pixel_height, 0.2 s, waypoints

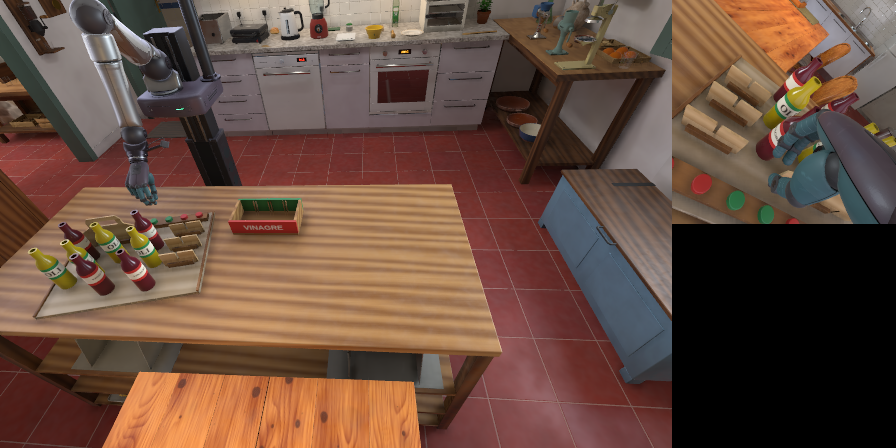R -725 702 905, 1 100 -8, 12 -8 -99, 17, tips 15 31 124, 23 63 125, 6 62 125, -10 40 66, -21 39 60. Base. Camera 860, -5 69 72, 100 7 0

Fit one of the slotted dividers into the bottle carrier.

R167209127499497500501t500500500i501500500m500500500r500500500l500500500 B500500500
